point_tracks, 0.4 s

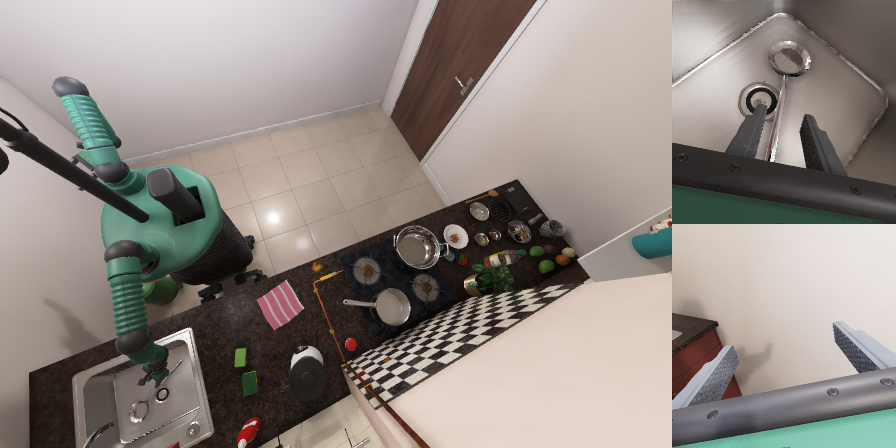R -1287 -212 1155, -61 78 -14, -79 -61 3, 110. L -908 786 1182, -44 77 46, -82 -55 13, 40. Base. Camera 2321, 12 -38 -92
0: (89.6, 161.2, 1.172)
1: (80.9, 187.6, 1.153)
2: (60.8, 171.4, 1.157)
10: (155.1, 369.1, 1.126)
11: (148.6, 376.9, 1.186)
12: (157.4, 384.6, 1.178)
base: (0.000, 0.000, 0.000)

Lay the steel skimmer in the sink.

0: (89.7, 161.1, 1.172)
1: (81.0, 187.5, 1.153)
2: (60.9, 171.3, 1.157)
10: (152.1, 364.0, 1.063)
11: (145.3, 372.4, 1.122)
12: (154.6, 380.5, 1.115)
